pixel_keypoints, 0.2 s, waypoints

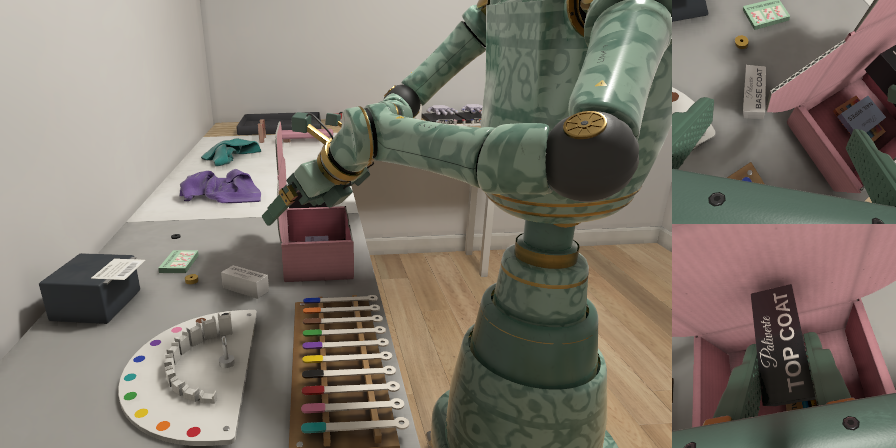R -43 -58 1040, -72 66 23, -5 -37 93, 33. L -67 -29 859, -54 46 71, 65 -30 69, 110. Base. Camera 468, -2 -93 -37

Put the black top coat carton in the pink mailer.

R520402503478468506478457501 L498416500485457500431489499 B500500500
